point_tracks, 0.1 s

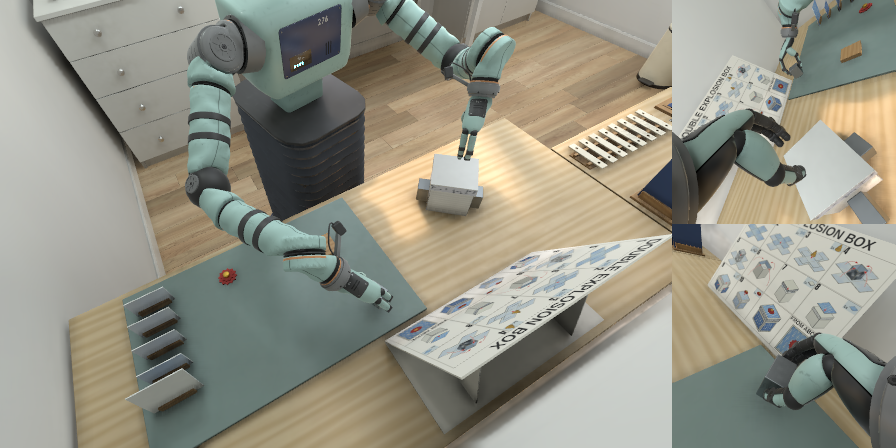R 84 144 722, 33 32 89, 76 47 -45, 34, tips 12 16 104, 18 62 105, 3 63 105. L 296 -178 808, 6 59 80, 25 -79 56, 39, tips 13 -14 104, 18 -65 105, 3 -66 105. Base. Camera 740, -7 -59 -80
0: (359.9, 282.9, 0.616)
1: (364.8, 285.1, 0.734)
2: (385.8, 299.8, 0.710)
3: (0.012, 0.016, 0.104)
4: (0.018, 0.062, 0.105)
5: (0.003, 0.063, 0.105)
10: (475.7, 101.7, 0.712)
11: (462.8, 138.4, 0.824)
12: (461.8, 155.4, 0.791)
13: (0.013, -0.014, 0.104)
14: (0.018, -0.065, 0.105)
15: (0.003, -0.066, 0.105)
base: (0.000, 0.000, 0.000)

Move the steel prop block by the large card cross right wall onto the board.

0: (356.5, 290.5, 0.624)
1: (364.9, 293.6, 0.739)
2: (379.9, 304.6, 0.721)
3: (0.016, 0.043, 0.096)
4: (0.017, 0.044, 0.100)
5: (0.003, 0.053, 0.103)
10: (475.8, 101.5, 0.712)
11: (462.8, 138.4, 0.825)
12: (461.8, 155.2, 0.791)
13: (0.013, -0.013, 0.104)
15: (0.004, -0.066, 0.105)
